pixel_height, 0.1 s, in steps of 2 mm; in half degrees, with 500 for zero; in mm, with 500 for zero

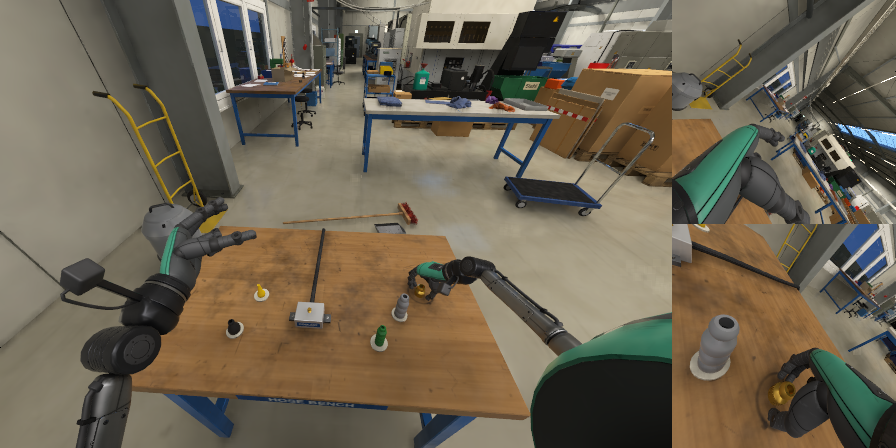R 284 634 465, 0 100 0, -59 0 81, 43, tips 15 18 124, 24 76 126, 6 76 125, -10 40 66, -21 39 60. L -182 251 334, 72 -10 69, 69 3 -72, 96, tips 15 12 123, 23 -106 124, 6 -106 125, -10 -40 66, -21 -39 60. Camera 1416, 1 61 79, 100 -1 0

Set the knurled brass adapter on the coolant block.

R419290389500500500501t500501500i500500500m500500500r500500500l501500500 L232218582500500500500t500500500i499500500m500500500r500500500l501500500
